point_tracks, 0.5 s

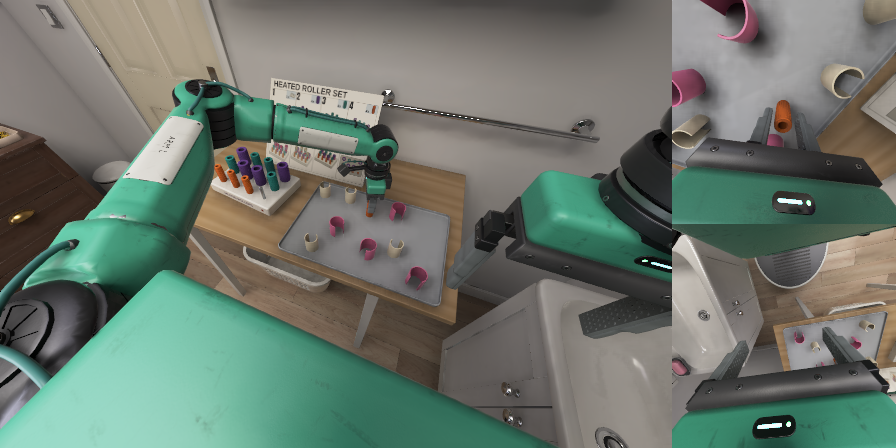R 179 71 215, 0 63 78, -92 -30 24, 110. L 109 -62 704, 1 63 77, 4 -77 63, 34. Camera 559, 0 -63 -77
0: (666.5, 214.3, 0.121)
1: (603.4, 324.2, 0.199)
2: (450.5, 272.8, 0.230)
10: (374.9, 172.6, 0.611)
11: (369.3, 197.4, 0.721)
12: (370.3, 209.7, 0.687)

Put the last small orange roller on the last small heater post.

0: (664.1, 214.6, 0.122)
1: (602.3, 324.1, 0.200)
2: (450.0, 272.9, 0.231)
10: (374.7, 172.9, 0.612)
11: (369.2, 199.3, 0.717)
12: (370.0, 208.2, 0.693)
